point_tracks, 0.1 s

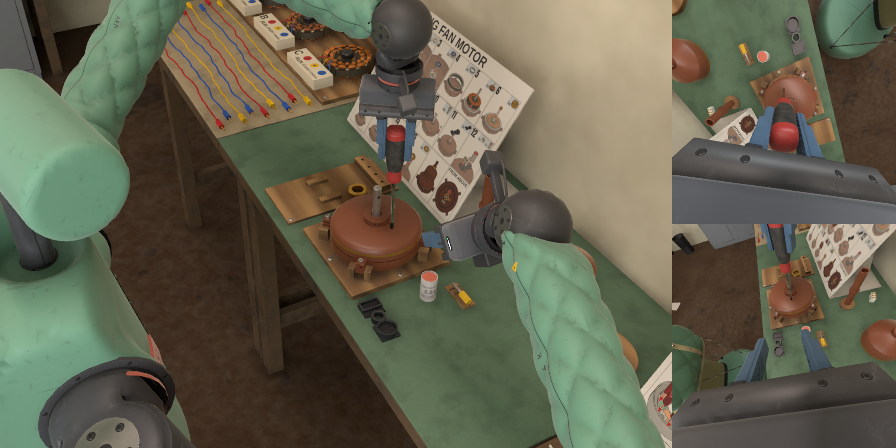R 156 13 1093, -34 4 94, 90 -29 34, 46. L 93 -115 1226, 1 77 64, -99 -9 12, 29. Camera 963, -1 -76 -65
0: (491.5, 228.9, 0.980)
1: (425.9, 239.2, 1.081)
2: (466.2, 225.2, 1.104)
10: (397.5, 82.0, 1.149)
11: (378.7, 148.6, 1.229)
12: (409.8, 151.1, 1.223)

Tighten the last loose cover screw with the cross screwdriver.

0: (491.1, 229.2, 0.980)
1: (425.6, 239.4, 1.082)
2: (465.9, 225.4, 1.104)
10: (383.0, 81.2, 1.148)
11: (375.1, 150.4, 1.222)
12: (386.9, 147.7, 1.227)
